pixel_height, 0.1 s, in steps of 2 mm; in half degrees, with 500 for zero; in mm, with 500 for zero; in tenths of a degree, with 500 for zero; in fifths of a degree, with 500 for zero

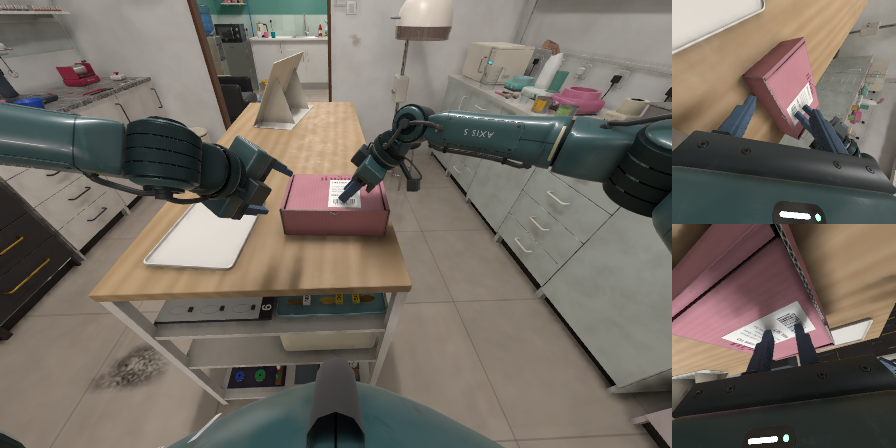R 26 316 475, -54 82 20, -33 1 -94, 29. L -117 246 376, 27 65 71, 56 -70 43, 75. Base. Head 0 41. Camera 1251, 0 66 75, 100 0 0

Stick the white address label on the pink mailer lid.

R346193466500500500500 L255187508490512510509 B500500500 E499500
